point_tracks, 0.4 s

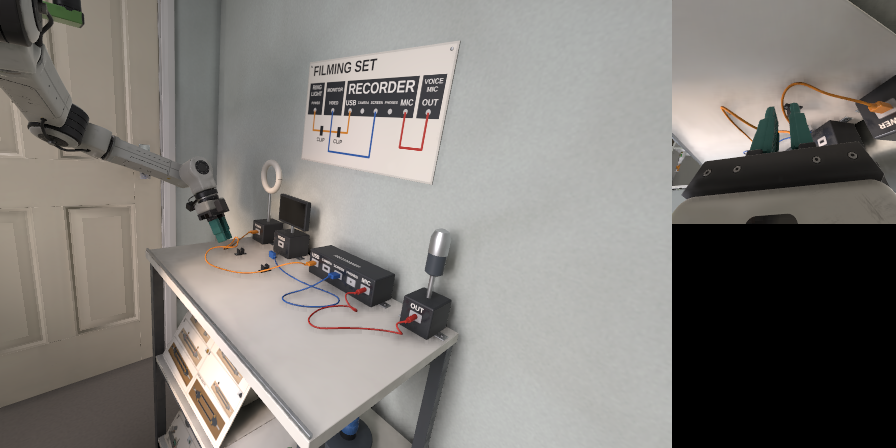R -358 42 1005, 35 93 11, 25 -21 95, 19. Base. Camera 383, 12 -96 -25
0: (208.5, 200.9, 0.991)
1: (219.5, 237.6, 0.986)
2: (226.8, 234.6, 1.024)
base: (0.000, 0.000, 0.000)

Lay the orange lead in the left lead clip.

0: (210.6, 206.1, 0.994)
1: (221.6, 242.8, 0.989)
2: (228.7, 239.5, 1.026)
